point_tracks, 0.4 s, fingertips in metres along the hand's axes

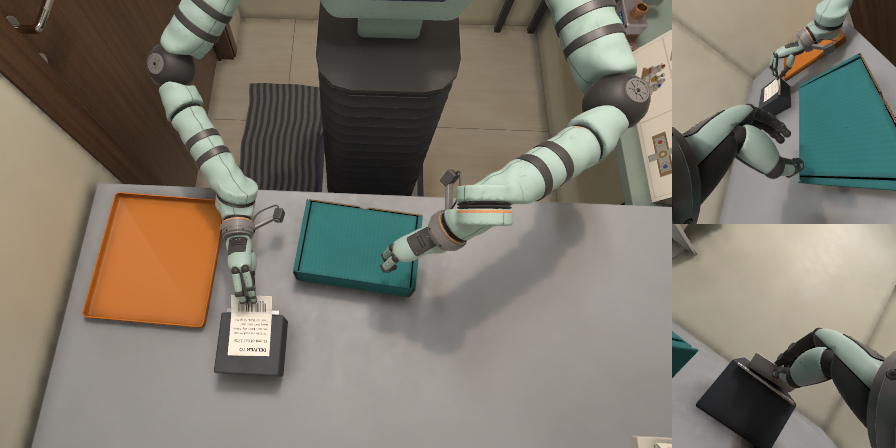R -158 136 835, 17 95 26, -4 27 -96, 0, tips 13 38 103, 18 45 105, 4 46 104. L 120 59 797, 1 33 94, 91 -39 12, 34, tips 12 -16 104, 18 -63 105, 4 -62 105. Base. Camera 1779, -1 -33 -94
0: (235.7, 235.2, 0.804)
1: (251.6, 293.4, 0.845)
2: (249.3, 298.0, 0.826)
3 thumb: (0.013, 0.038, 0.103)
4 index: (0.018, 0.045, 0.105)
5 middle: (0.004, 0.046, 0.104)
10: (412.5, 235.5, 0.684)
11: (415.7, 250.1, 0.800)
12: (388.7, 262.0, 0.794)
13 thumb: (0.012, -0.016, 0.104)
14 index: (0.018, -0.063, 0.105)
15 middle: (0.004, -0.062, 0.105)
base: (0.000, 0.000, 0.000)

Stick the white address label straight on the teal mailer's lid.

0: (231.1, 220.8, 0.767)
1: (248.4, 281.6, 0.812)
2: (245.8, 286.3, 0.793)
3 thumb: (0.016, 0.058, 0.092)
4 index: (0.017, 0.028, 0.096)
5 middle: (0.004, 0.040, 0.101)
10: (412.5, 234.3, 0.684)
11: (415.8, 249.2, 0.800)
12: (388.7, 261.1, 0.793)
13 thumb: (0.011, -0.016, 0.104)
